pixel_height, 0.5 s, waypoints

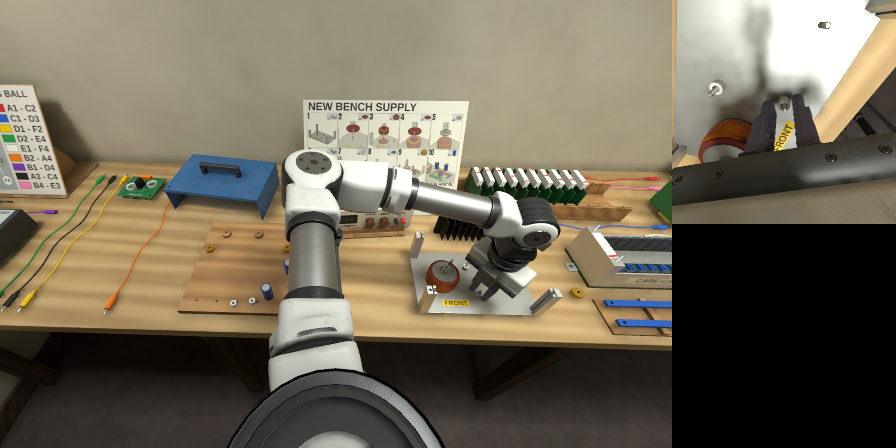R 318 577 321, 0 100 0, 57 0 -82, 20. Base. Head 0 48. Camera 609, 0 74 67, 100 0 0

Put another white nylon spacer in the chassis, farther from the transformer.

R465271110500500500503 B500500500 E499498
